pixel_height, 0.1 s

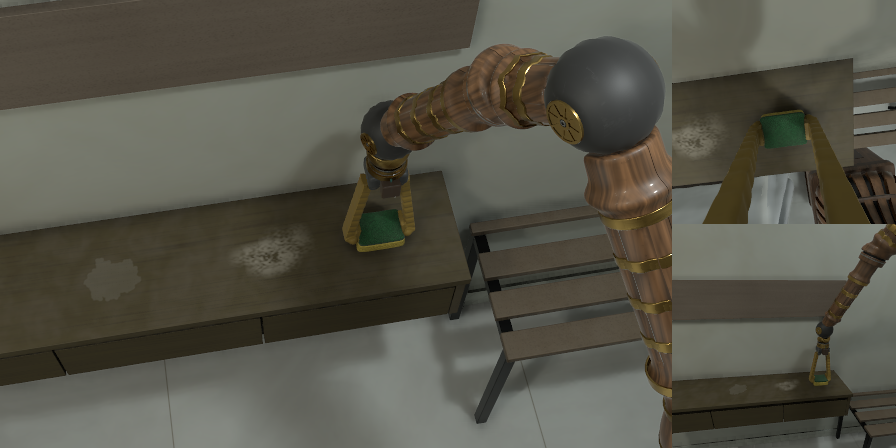R 115 1659 914, 0 100 0, 98 0 19, 81. Camera 1686, 2 87 49, 100 -2 0

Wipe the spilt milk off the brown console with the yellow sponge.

R378226027500500500534
